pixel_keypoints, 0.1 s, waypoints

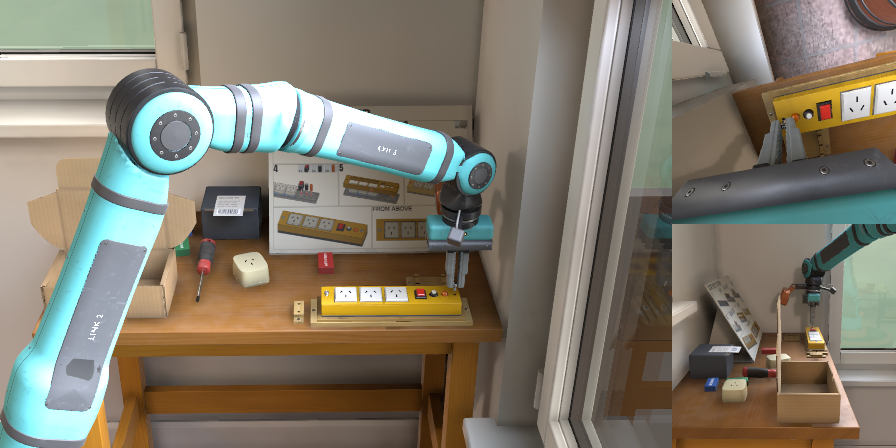R 215 100 1616, 0 88 47, -100 1 -2, 8. Base. Camera 918, 0 -88 -47

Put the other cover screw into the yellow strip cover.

R621497501623585501612584501 B500500500
